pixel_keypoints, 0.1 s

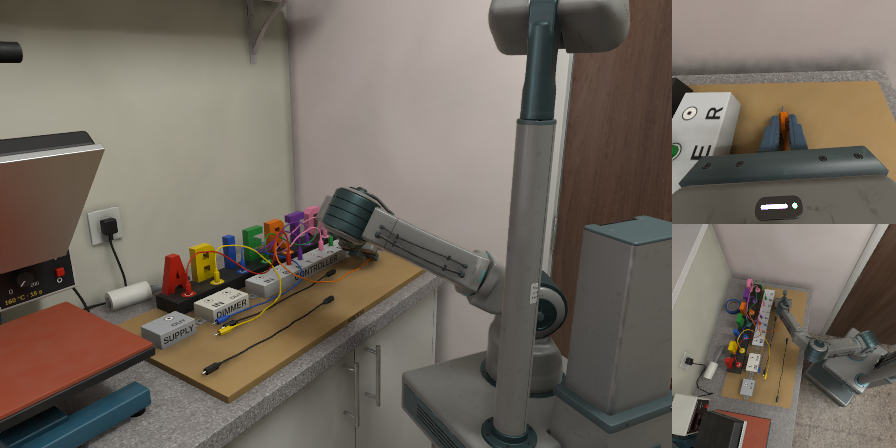R 107 95 1552, 41 42 81, 85 14 -51, 13. Base. Camera 568, -2 -96 -29

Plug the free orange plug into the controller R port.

R518516499532540496537541500 B500500500
